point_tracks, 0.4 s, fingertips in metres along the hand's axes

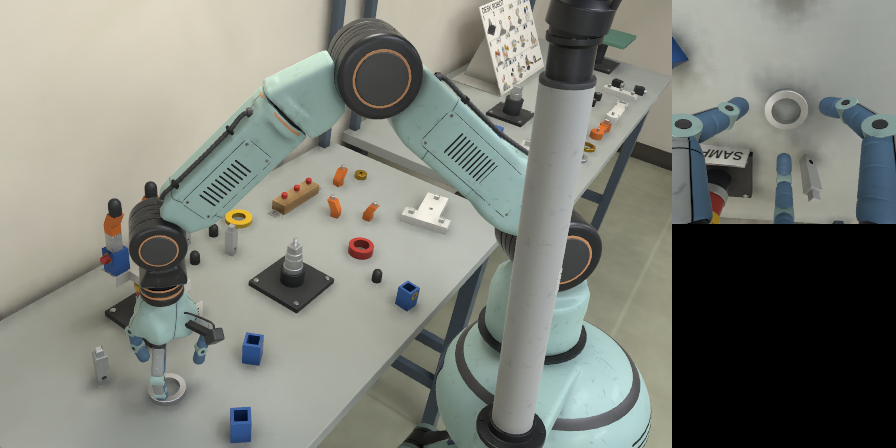R -256 218 965, -10 82 57, -85 23 -48, 79, tips 0 -47 147, 41 24 147, -41 24 147. Base. Camera 1609, 11 -82 -57
0: (162.6, 307.7, 0.897)
1: (198.0, 355.2, 0.988)
2: (134.9, 377.3, 0.941)
3 thumb: (0.000, -0.047, 0.147)
4 index: (0.041, 0.024, 0.147)
5 middle: (-0.041, 0.024, 0.147)
base: (0.000, 0.000, 0.000)

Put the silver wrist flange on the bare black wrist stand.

0: (160.1, 319.7, 0.910)
1: (195.2, 365.2, 1.002)
2: (132.0, 387.5, 0.954)
3 thumb: (0.000, -0.048, 0.147)
4 index: (0.042, 0.024, 0.147)
5 middle: (-0.042, 0.024, 0.147)
